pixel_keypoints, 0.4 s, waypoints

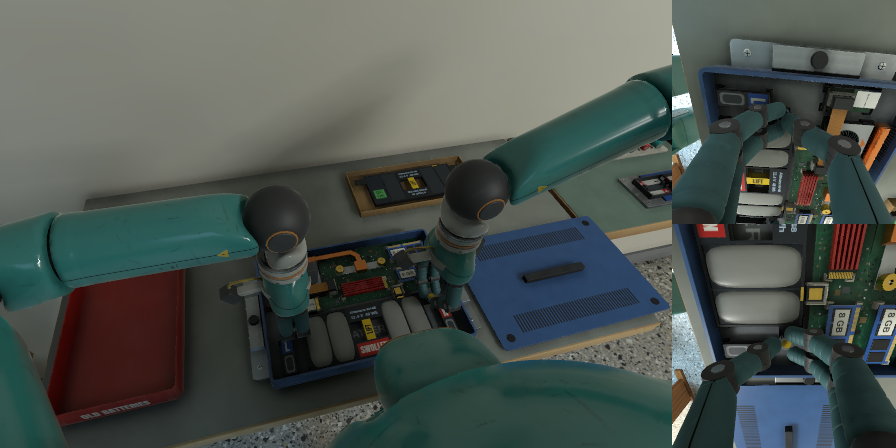R 158 114 633, -3 66 75, -28 -73 63, 4, tips 0 -11 146, 12 9 146, -12 10 147. L -67 148 593, -2 65 76, -27 -73 63, 0, tips 0 6 145, 12 -6 147, -12 -6 146. Base. Camera 592, 2 -65 -76

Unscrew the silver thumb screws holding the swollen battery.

R615535504602606511590599495t500506498i500497499m500495499 L448579501448640495459648507t500495498i500507497m500504498 B500500500
